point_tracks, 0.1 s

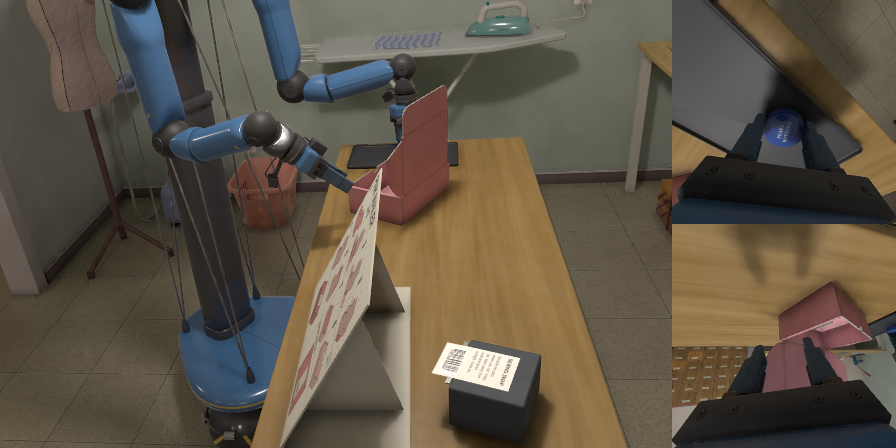R 16 -97 1470, 79 47 39, -22 -38 90, 52. L 220 -233 1901, 15 91 39, 91 -28 30, 52. Base. Camera 749, -10 -87 -48
0: (298.8, 152.7, 1.423)
1: (345.8, 185.3, 1.437)
2: (338.5, 175.0, 1.502)
10: (405.8, 102.7, 1.854)
11: (421.1, 140.1, 1.912)
12: (399.5, 146.1, 1.890)
base: (0.000, 0.000, 0.000)

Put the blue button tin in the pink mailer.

0: (298.7, 152.7, 1.423)
1: (345.7, 185.3, 1.437)
2: (338.4, 175.0, 1.502)
10: (403.3, 94.6, 1.848)
11: (420.1, 132.2, 1.901)
12: (398.9, 138.5, 1.881)
